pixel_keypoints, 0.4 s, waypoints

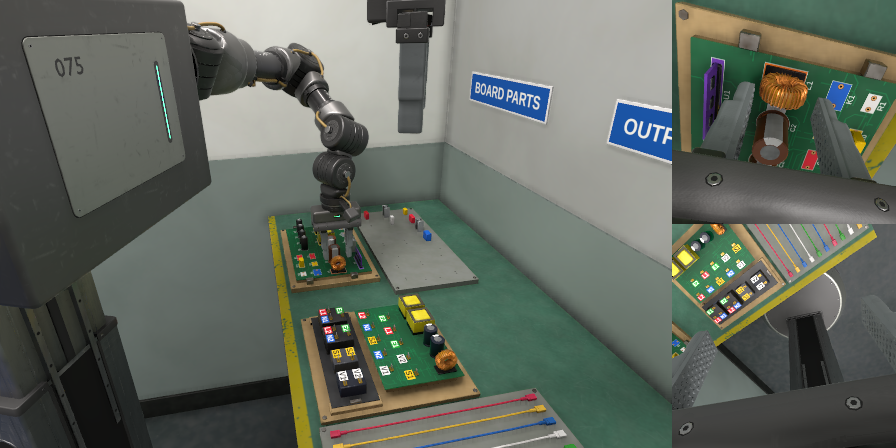R 77 -116 431, 3 91 42, -20 41 -89, 110. L 3 69 1046, 4 91 42, -98 11 -16, 45. Base. Camera 564, -3 -91 -42

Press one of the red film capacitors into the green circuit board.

R582129500 L498461491487533492513528492 B500500500
